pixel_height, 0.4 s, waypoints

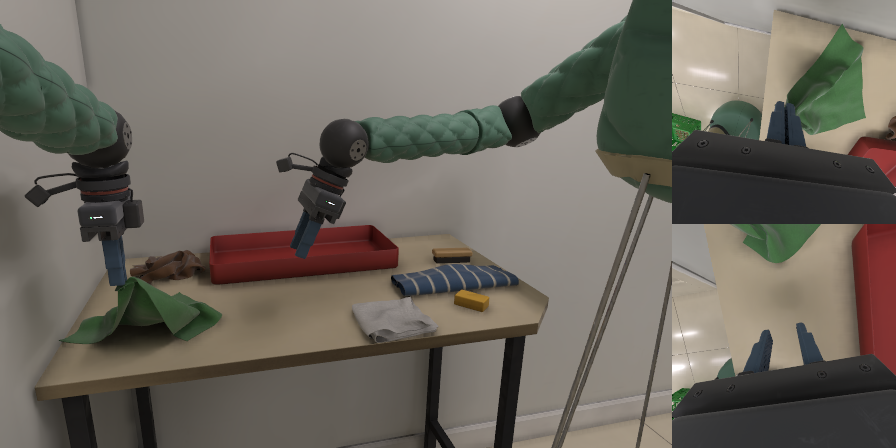R -69 286 835, -40 91 -9, -29 -4 96, 35. L -330 272 660, 0 100 0, -19 0 98, 2. Base. Camera 417, 0 28 96, 100 0 0

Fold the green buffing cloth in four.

R271260117500504493503 L104263161500512500498 B500500500
